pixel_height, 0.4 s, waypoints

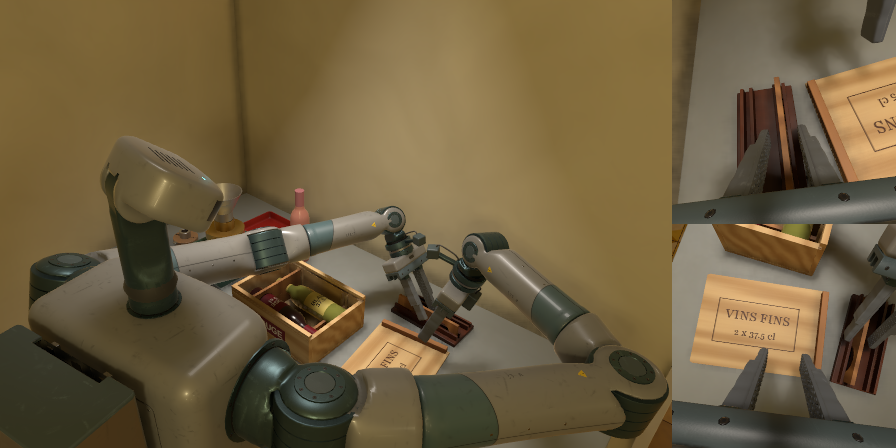R 233 767 863, -27 94 19, 56 -1 83, 44. L 260 846 1020, 42 82 -38, -68 0 -74, 38. Base. Camera 894, 1 50 87, 100 -3 0

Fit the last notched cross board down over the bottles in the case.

R429328127 L426310048500500500462 B500500500
